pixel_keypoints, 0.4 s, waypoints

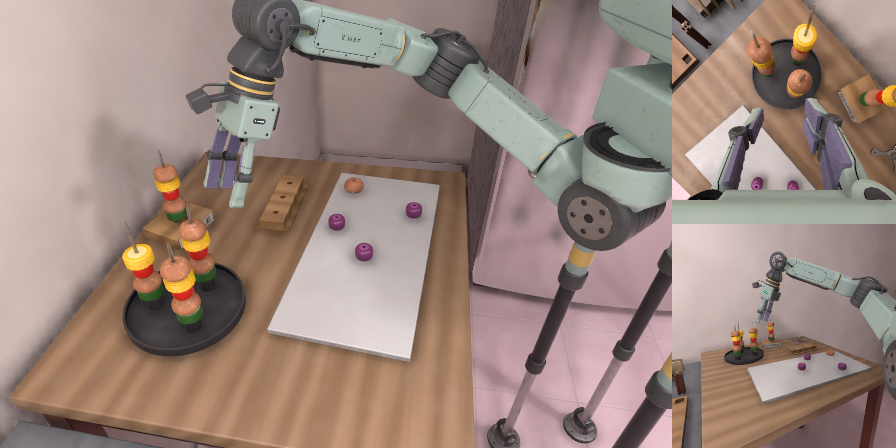R -163 -57 727, -29 86 41, -57 -50 65, 52. Base. Camera 613, -2 -78 -62

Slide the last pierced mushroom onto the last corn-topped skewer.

R475331669465440665448412659
